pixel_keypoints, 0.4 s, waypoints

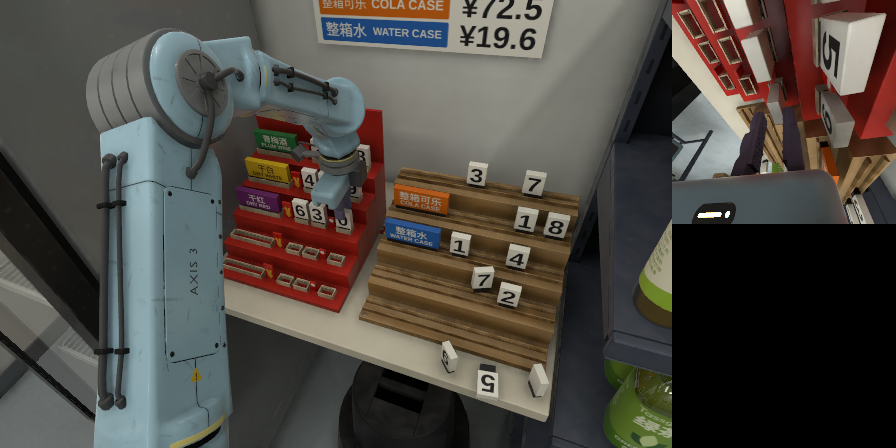R 17 -36 812, 12 72 68, 40 -66 63, 20. Base. Camera 678, -11 -72 -69

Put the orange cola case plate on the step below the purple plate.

R575343412554439431561419433
